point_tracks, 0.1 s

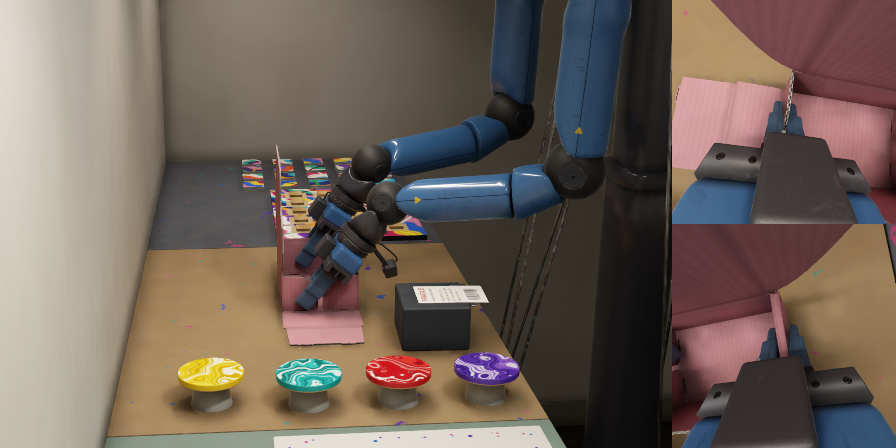R -62 64 2097, -58 80 18, -8 -28 96, 17. L -53 131 1911, -64 75 18, -8 -30 95, 7. Base. Camera 717, 0 -96 -30
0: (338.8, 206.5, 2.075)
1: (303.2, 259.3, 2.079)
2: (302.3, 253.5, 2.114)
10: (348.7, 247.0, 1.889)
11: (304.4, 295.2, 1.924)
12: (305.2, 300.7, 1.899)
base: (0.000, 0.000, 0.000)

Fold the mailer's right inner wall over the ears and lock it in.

0: (337.3, 208.0, 2.077)
1: (301.7, 260.0, 2.087)
2: (301.1, 255.1, 2.114)
10: (349.2, 250.6, 1.891)
11: (304.9, 299.1, 1.923)
12: (305.4, 303.3, 1.904)
